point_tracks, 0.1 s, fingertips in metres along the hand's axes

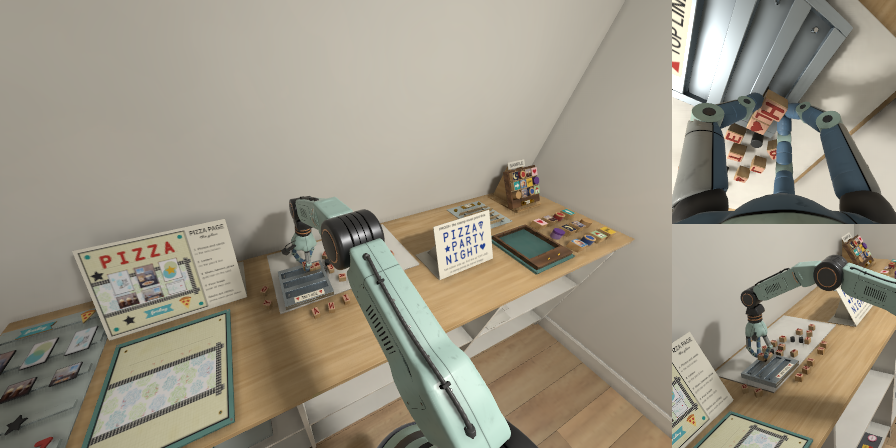R -125 149 898, -5 81 59, -38 -56 74, 19, tips 0 -34 147, 7 5 147, -8 5 146. Base. Camera 736, 0 -79 -62
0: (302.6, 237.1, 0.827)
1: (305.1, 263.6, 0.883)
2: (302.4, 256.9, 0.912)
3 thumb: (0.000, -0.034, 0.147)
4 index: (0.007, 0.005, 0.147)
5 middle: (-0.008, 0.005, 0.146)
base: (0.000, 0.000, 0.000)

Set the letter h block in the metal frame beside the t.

0: (302.7, 238.2, 0.831)
1: (304.7, 263.2, 0.892)
2: (303.0, 259.0, 0.910)
3 thumb: (0.000, -0.025, 0.144)
4 index: (0.006, -0.001, 0.145)
5 middle: (-0.006, 0.000, 0.144)
